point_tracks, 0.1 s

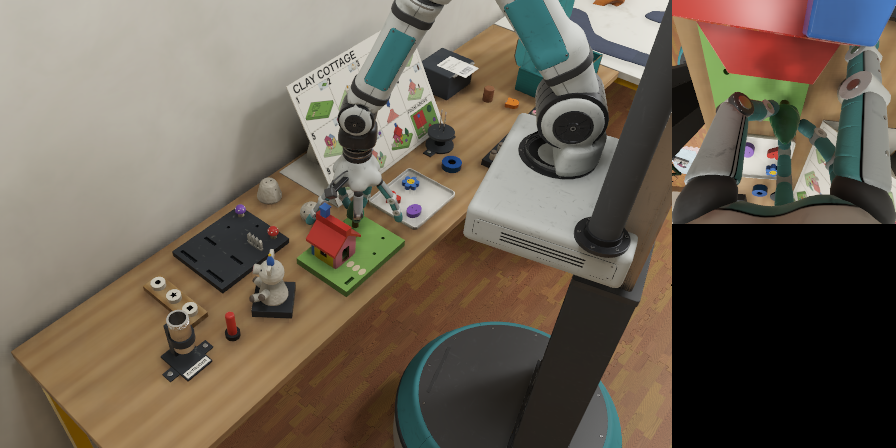R 43 -32 1485, 0 72 69, -5 -69 72, 32, tips 0 -23 146, 100 -33 140, 16 20 146, -14 20 146, -89 -29 145. Base. Camera 1083, 0 -72 -70
0: (356.0, 165.3, 1.402)
1: (355.8, 216.7, 1.467)
2: (354.2, 200.3, 1.504)
3: (0.000, -0.023, 0.146)
4: (0.100, -0.033, 0.140)
5: (0.016, 0.020, 0.146)
6: (-0.014, 0.020, 0.146)
7: (-0.089, -0.029, 0.145)
base: (0.000, 0.000, 0.000)

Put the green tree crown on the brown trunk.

0: (356.4, 167.0, 1.406)
1: (355.9, 215.9, 1.476)
2: (354.7, 204.0, 1.503)
3: (0.000, -0.015, 0.142)
5: (0.010, 0.014, 0.143)
6: (-0.008, 0.012, 0.142)
